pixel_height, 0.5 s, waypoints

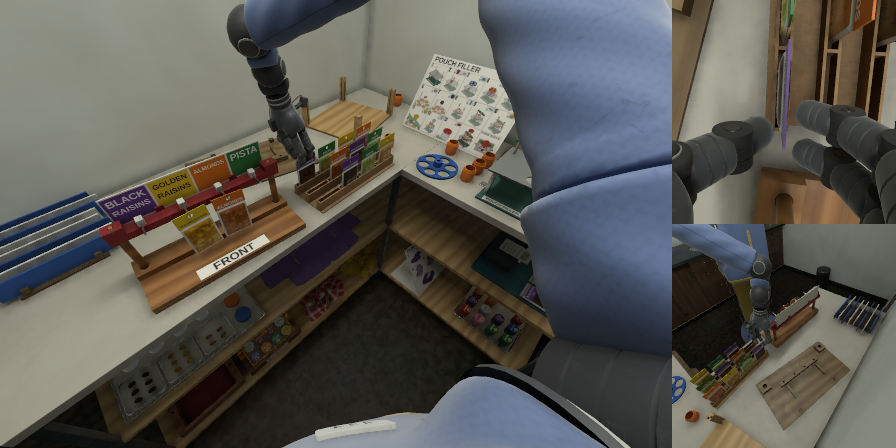R -118 487 735, 15 98 13, 70 -1 -71, 14, tips 0 -19 176, 15 18 178, -15 17 178. Base. Camera 634, 0 74 68, 100 0 0

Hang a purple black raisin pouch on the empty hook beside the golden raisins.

R298158136501499500499t500500500i500499500m500500500 B500500500
